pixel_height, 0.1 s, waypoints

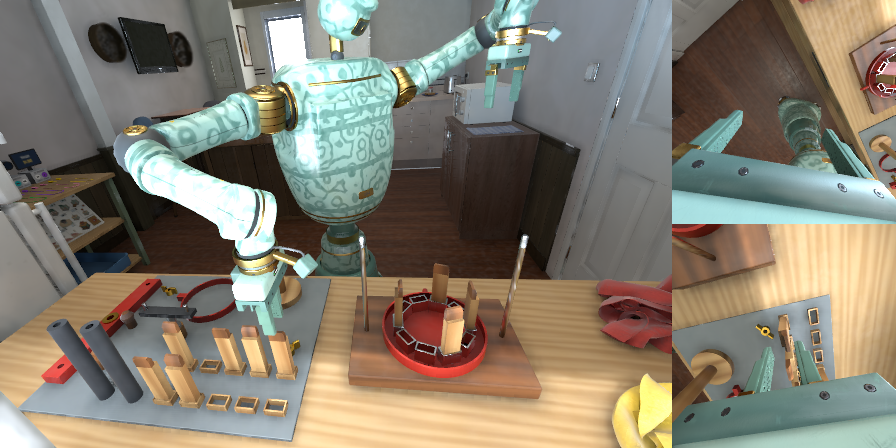R -146 385 389, -1 100 1, -14 1 -99, 30. L 416 116 827, 0 100 0, -81 0 -59, 110. Base. Camera 543, -4 47 88, 100 9 0

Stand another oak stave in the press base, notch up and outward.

R273323146500498500500 L501099427500500500500 B500500500
